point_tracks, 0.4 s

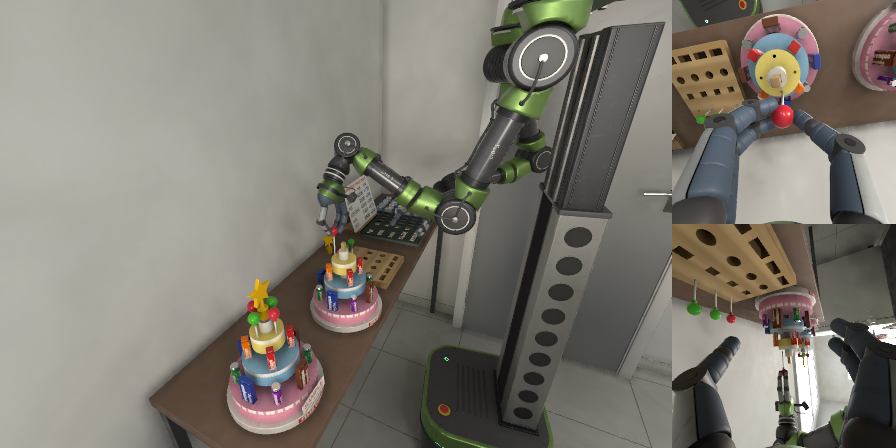R 260 11 1157, -58 78 -25, 67 28 -68, 100, tips 0 -59 146, 12 58 147, -12 58 147. L -8 15 932, 5 91 42, -69 33 -65, 15, tips 0 16 145, 12 -15 147, -12 -15 146. Base. Camera 1514, -5 -90 -42
0: (422.0, 201.3, 1.186)
1: (392.4, 221.4, 1.197)
2: (419.3, 230.9, 1.116)
3: (0.000, -0.059, 0.146)
4: (0.012, 0.058, 0.147)
5: (-0.012, 0.058, 0.147)
10: (330.2, 189.7, 0.881)
11: (328.2, 230.2, 0.921)
12: (336.2, 226.2, 0.943)
13: (0.000, 0.016, 0.145)
14: (0.012, -0.015, 0.147)
15: (-0.012, -0.015, 0.146)
base: (0.000, 0.000, 0.000)

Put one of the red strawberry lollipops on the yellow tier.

0: (422.0, 201.3, 1.186)
1: (392.4, 221.4, 1.198)
2: (419.4, 230.9, 1.116)
3: (0.000, -0.060, 0.146)
10: (331.0, 193.2, 0.889)
11: (330.4, 232.3, 0.933)
12: (335.1, 229.9, 0.946)
13: (0.000, 0.008, 0.142)
14: (0.012, -0.007, 0.144)
15: (-0.012, -0.008, 0.144)
